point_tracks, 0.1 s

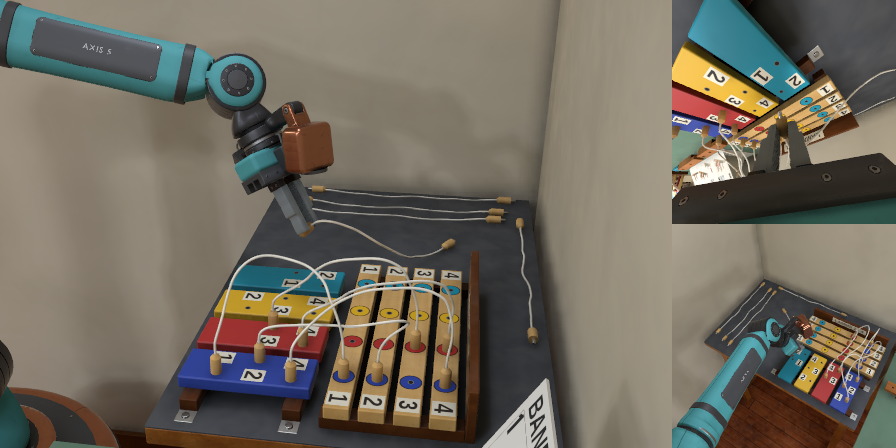R -45 -2 1178, 46 89 3, 63 -34 70, 13. Base. Camera 642, 0 -90 -43
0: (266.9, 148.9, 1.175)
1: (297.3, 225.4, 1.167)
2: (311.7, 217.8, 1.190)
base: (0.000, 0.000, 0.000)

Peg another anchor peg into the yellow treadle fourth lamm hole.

0: (265.5, 174.6, 1.141)
1: (302.5, 248.9, 1.116)
2: (312.9, 244.3, 1.129)
